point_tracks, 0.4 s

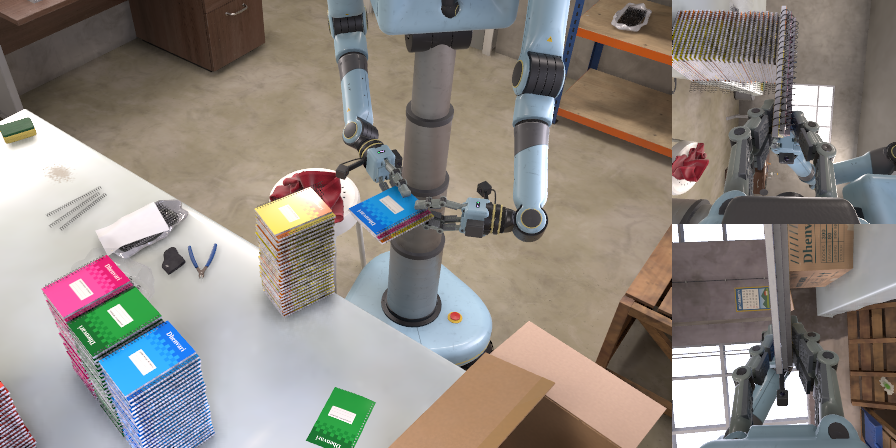R 149 -57 1534, 40 67 -63, -2 69 72, 16. L 176 -29 1507, -97 -12 19, -4 -74 -67, 17. Camera 2036, -1 -73 -68
0: (379.6, 162.6, 1.610)
1: (404.7, 190.6, 1.521)
2: (403.1, 202.7, 1.547)
10: (474.9, 216.0, 1.484)
11: (418.0, 202.8, 1.494)
12: (417.4, 215.9, 1.519)

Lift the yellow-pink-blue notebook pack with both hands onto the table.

0: (383.9, 165.2, 1.554)
1: (412.9, 196.2, 1.473)
2: (412.0, 203.0, 1.487)
10: (487.8, 217.1, 1.438)
11: (428.5, 209.0, 1.447)
12: (428.0, 216.3, 1.461)
